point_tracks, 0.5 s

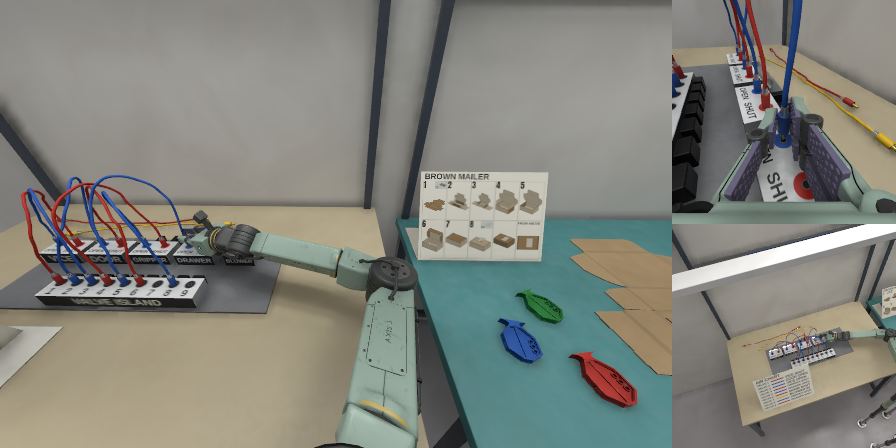R -442 37 694, -88 -3 47, 41 -55 73, 14. Base. Camera 516, 0 -82 -57
0: (211.8, 237.9, 0.637)
1: (181.3, 238.9, 0.681)
2: (191.2, 232.3, 0.706)
base: (0.000, 0.000, 0.000)

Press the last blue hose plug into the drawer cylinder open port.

0: (212.9, 240.8, 0.643)
1: (184.6, 240.2, 0.692)
2: (190.4, 236.3, 0.707)
